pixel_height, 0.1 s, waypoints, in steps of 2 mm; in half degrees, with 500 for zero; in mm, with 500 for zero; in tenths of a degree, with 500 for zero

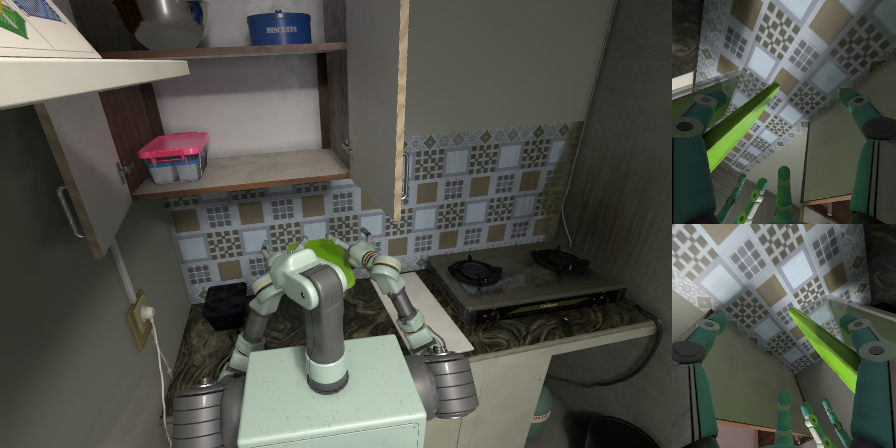R 11 569 1033, -45 11 89, -80 40 -45, 136, tips 0 -76 147, 66 38 148, -65 38 147. L -185 570 993, 7 10 99, -91 -40 11, 136, tips 0 76 147, 66 -38 146, -66 -38 147. Base. Camera 1864, -2 43 90, 100 4 0

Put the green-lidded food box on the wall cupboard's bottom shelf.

R345243648499498503501t500500500i493509500m500500500 L289251647500501498499t500499500i493491501m500500500 B500500500
